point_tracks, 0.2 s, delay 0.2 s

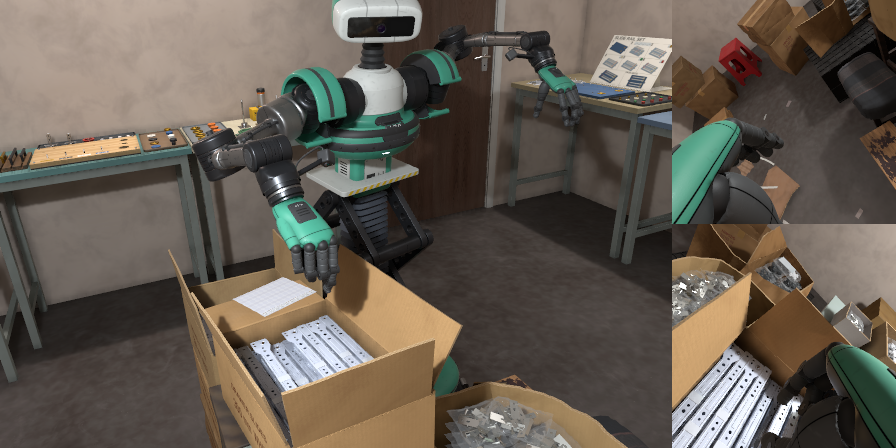R -27 91 900, 6 91 40, 58 30 -76, 16, tips 15 25 125, 16 68 125, 6 43 74, -10 40 66, -21 39 59. L 596 -293 1528, 5 91 41, -44 -34 83, 96, tips 15 12 123, 21 -106 124, 4 -106 125, -13 -107 122, -28 -104 102. Base. Camera 1483, -5 -92 -40
0: (313.1, 210.5, 0.852)
1: (312.5, 274.6, 0.914)
2: (324.8, 282.9, 0.886)
3: (0.015, 0.025, 0.125)
4: (0.016, 0.068, 0.125)
5: (0.006, 0.043, 0.074)
6: (-0.010, 0.040, 0.066)
7: (-0.021, 0.039, 0.059)
10: (556.0, 72.3, 1.479)
11: (535.5, 113.0, 1.576)
12: (567.7, 120.8, 1.480)
13: (0.015, 0.012, 0.123)
14: (0.021, -0.106, 0.124)
15: (0.004, -0.106, 0.125)
16: (-0.013, -0.107, 0.122)
17: (-0.028, -0.104, 0.102)
base: (0.000, 0.000, 0.000)

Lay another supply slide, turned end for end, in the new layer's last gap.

0: (313.1, 210.6, 0.852)
1: (312.6, 274.7, 0.914)
2: (324.8, 283.0, 0.886)
3: (0.015, 0.025, 0.124)
4: (0.016, 0.067, 0.125)
5: (0.006, 0.044, 0.074)
7: (-0.021, 0.039, 0.060)
base: (-0.010, 0.004, -0.034)
